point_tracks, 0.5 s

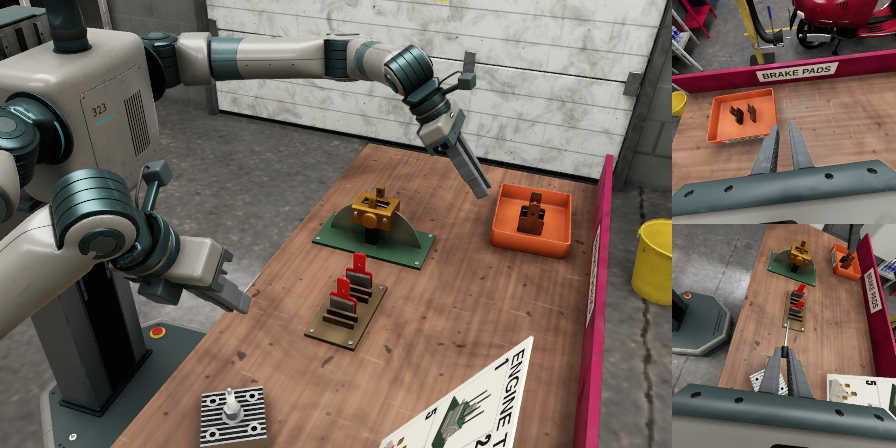R -134 103 758, 37 43 82, 90 5 -43, 11. L 274 -69 1077, 57 77 28, -34 53 -78, 18. Base. Camera 695, 0 -83 -56
0: (180.3, 267.6, 0.660)
1: (224.4, 299.7, 0.765)
2: (243.9, 302.2, 0.752)
10: (448.0, 134.4, 1.043)
11: (479.4, 191.5, 1.062)
12: (482.2, 181.7, 1.091)
base: (0.000, 0.000, 0.000)

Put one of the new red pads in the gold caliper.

0: (180.1, 267.4, 0.660)
1: (227.7, 300.0, 0.763)
2: (240.1, 301.6, 0.754)
10: (375.5, 150.2, 0.995)
11: (409.9, 209.7, 1.013)
12: (414.8, 198.9, 1.043)
